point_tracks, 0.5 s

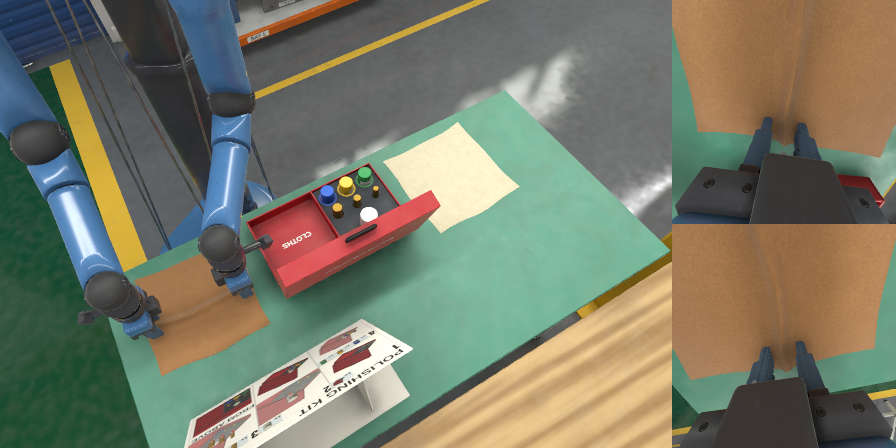R -417 233 1042, 3 48 87, 42 79 -45, 31. L -219 147 1081, 4 48 87, -42 -79 45, 31. Base. Camera 1843, -4 -48 -88
0: (130.5, 308.0, 0.937)
1: (150.2, 315.1, 1.054)
2: (155.4, 334.8, 1.031)
10: (230.9, 264.5, 0.976)
11: (239.4, 276.0, 1.093)
12: (246.4, 294.1, 1.070)
base: (0.000, 0.000, 0.000)

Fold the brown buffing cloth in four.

0: (130.7, 309.0, 0.940)
1: (151.4, 318.1, 1.053)
2: (155.3, 332.7, 1.036)
10: (231.5, 265.2, 0.979)
11: (241.4, 280.5, 1.090)
12: (245.4, 290.7, 1.077)
